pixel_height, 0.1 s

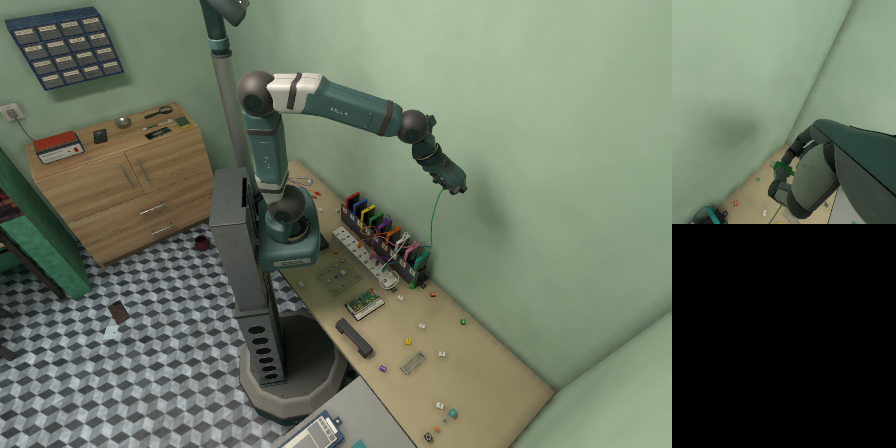R 309 629 732, 15 93 34, 80 9 -60, 1, tips 19 36 107, 18 59 108, 6 45 63. Base. Camera 1249, 1 73 69, 100 -1 0

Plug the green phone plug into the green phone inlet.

R445187623499499501499t501523484i506477481m500500500 B500500500
